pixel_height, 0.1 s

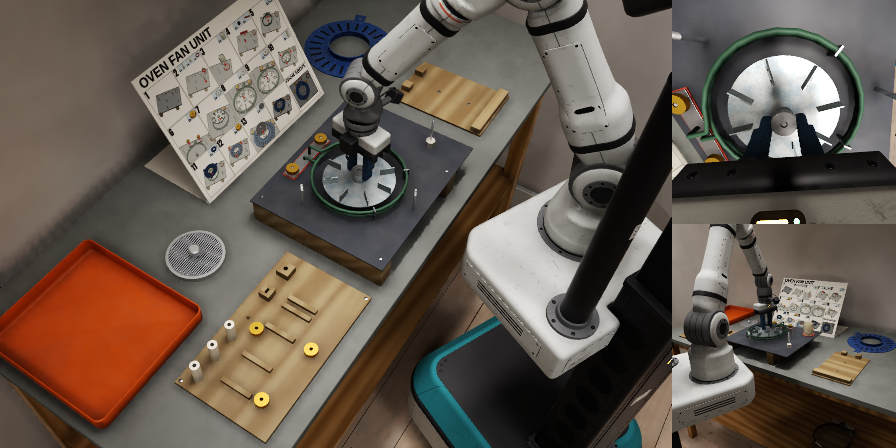R 49 1062 968, 0 100 0, 73 0 -68, 30. Base. Camera 1170, 0 79 61, 100 0 0

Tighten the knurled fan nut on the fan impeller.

R359167108500514500470 B500500500
